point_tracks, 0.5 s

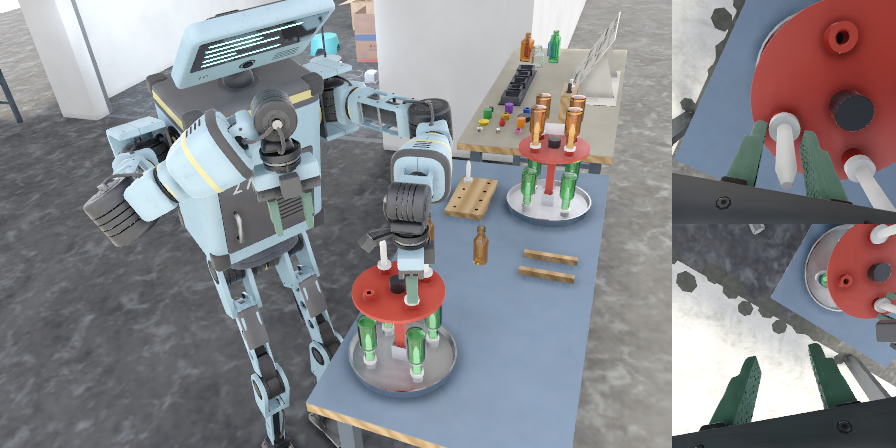R -75 0 1012, 12 84 53, 94 -27 22, 46. L 154 134 1133, 10 84 54, 11 -55 83, 32. Base. Camera 995, -11 -83 -54
0: (281.9, 163.1, 0.948)
1: (275.4, 228.0, 1.004)
2: (310.4, 218.1, 1.019)
10: (409.6, 240.7, 1.069)
11: (411.5, 281.5, 1.155)
12: (411.5, 298.3, 1.111)
base: (0.000, 0.000, 0.000)

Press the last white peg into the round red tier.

0: (282.1, 164.0, 0.948)
1: (275.6, 228.8, 1.005)
2: (310.6, 218.9, 1.019)
10: (414.1, 205.2, 1.033)
11: (415.6, 250.0, 1.120)
12: (415.7, 266.1, 1.076)
